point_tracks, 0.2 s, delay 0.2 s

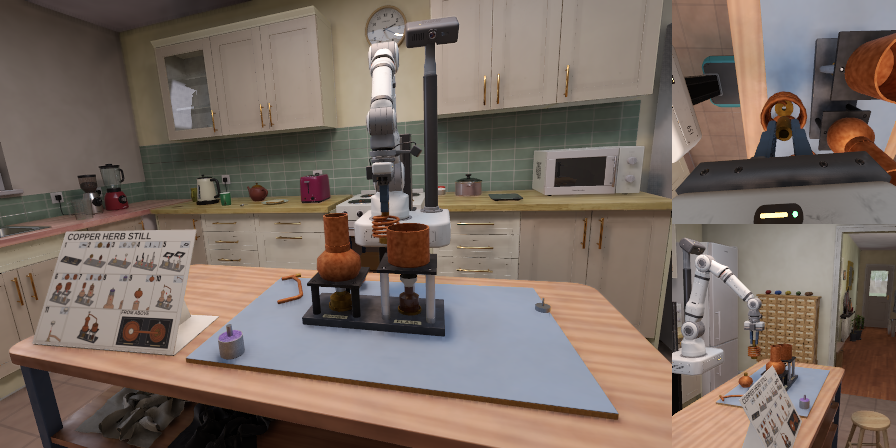R 134 -47 930, 7 98 20, -22 21 -95, 20. Base. Camera 402, -7 -98 -20
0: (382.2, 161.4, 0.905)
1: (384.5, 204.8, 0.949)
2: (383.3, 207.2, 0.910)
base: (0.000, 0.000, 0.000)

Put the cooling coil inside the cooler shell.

0: (388.5, 132.0, 0.826)
1: (389.7, 181.0, 0.866)
2: (390.6, 182.2, 0.834)
